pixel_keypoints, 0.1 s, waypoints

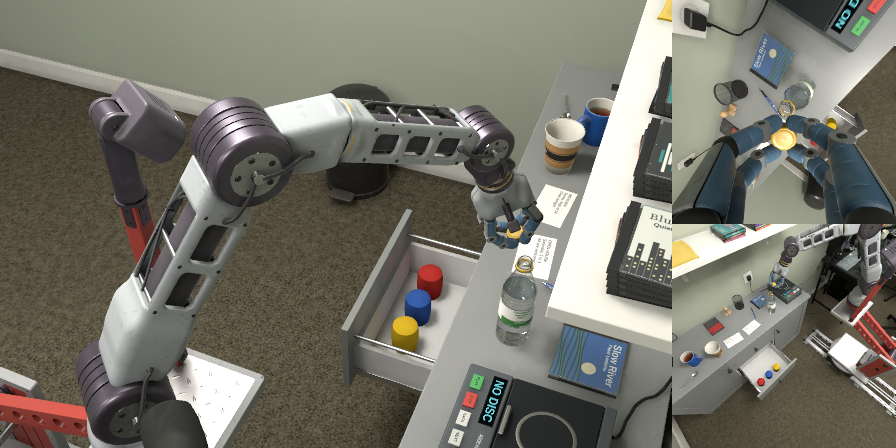R 305 12 1376, 37 55 75, -91 37 18, 3, tips 19 -9 146, 18 10 146, -18 11 146, -18 -11 146. Camera 1724, -3 -72 -69

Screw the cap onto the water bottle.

R667475520686531520676536519t499505498i500492497m500491496r500509496
